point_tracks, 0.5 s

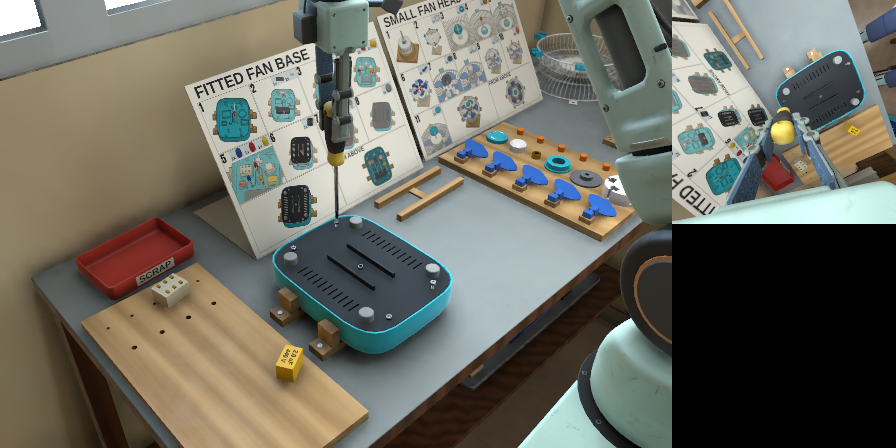R -3 -150 946, 1 81 59, 44 53 -73, 31. Base. Camera 1469, -1 -81 -59
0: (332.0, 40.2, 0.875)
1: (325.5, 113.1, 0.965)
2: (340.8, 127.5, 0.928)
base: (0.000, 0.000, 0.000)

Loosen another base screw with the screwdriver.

0: (333.0, 41.4, 0.878)
1: (342.5, 115.8, 0.963)
2: (324.8, 126.3, 0.937)
